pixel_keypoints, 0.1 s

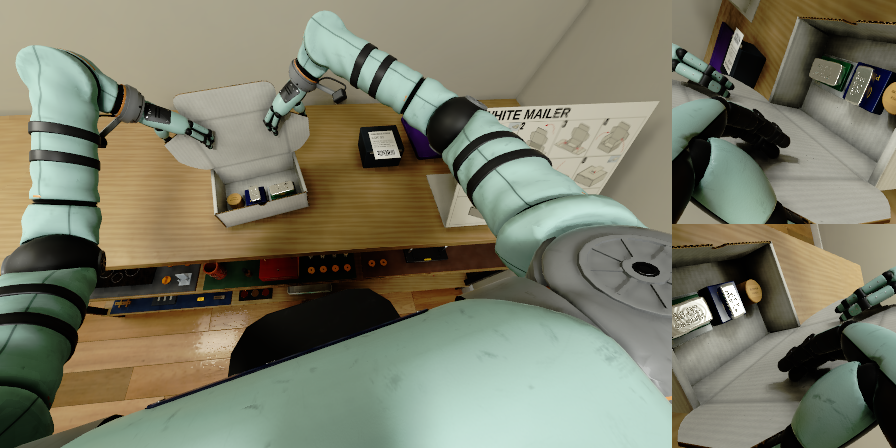R -120 -253 570, -11 17 98, -87 46 -18, 66, tips 11 0 104, 18 78 106, 5 79 105. L -342 -190 531, -12 16 98, -99 6 -14, 66, tips 11 0 104, 18 -78 105, 5 -78 105. Base. Head -17 58. Camera 1413, 2 -47 -88

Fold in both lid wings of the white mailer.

R447298491465346490438356495t502512500i500494500m498495500 L324329491339383493374376494t502499500i500500500m499500500 B500500500
